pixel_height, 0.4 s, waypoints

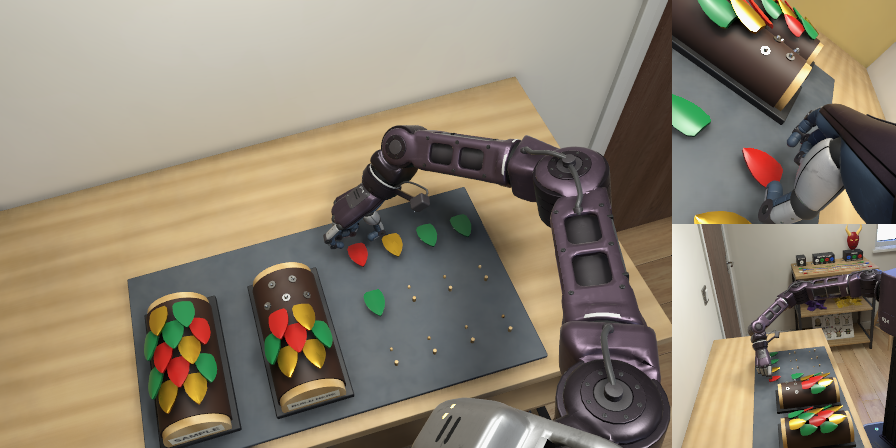R -39 925 575, 1 99 -16, -96 -4 -27, 26, tips 13 13 90, 13 66 92, 5 36 62, -9 33 56, -18 33 50. Base. Camera 961, -7 83 55, 100 8 0

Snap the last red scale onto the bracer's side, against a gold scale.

R356250012500500498501t500500500i500500500m500500499l500500500 B500500500
